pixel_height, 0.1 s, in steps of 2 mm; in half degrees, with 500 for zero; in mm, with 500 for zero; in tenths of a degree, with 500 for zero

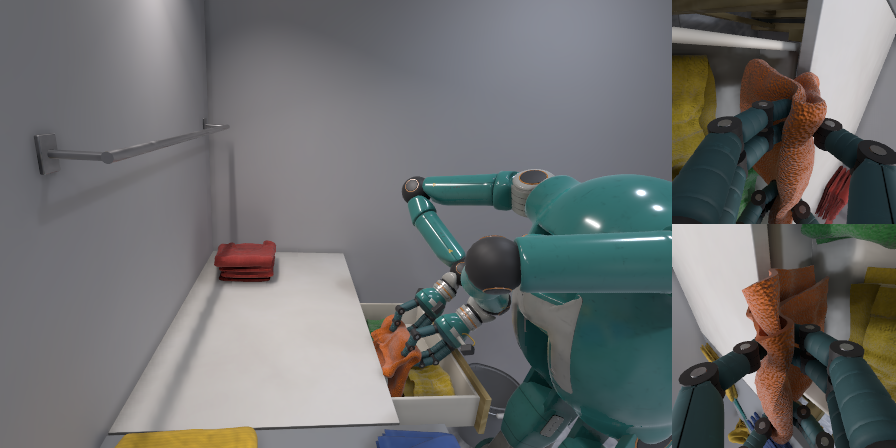R 203 548 859, -70 68 -22, 68 73 8, 5, tips 0 -19 145, 12 3 147, -12 4 147. L 219 549 752, -74 67 -8, -65 -74 -13, 6, tips 0 24 145, 12 1 145, -12 1 146. Base. Camera 1356, 2 29 96, 100 -6 0

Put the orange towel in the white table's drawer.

R398332402499500508495t500518492i500486492m500486493 L411358402499500506494t500484494i500510495m500512494 B500500500
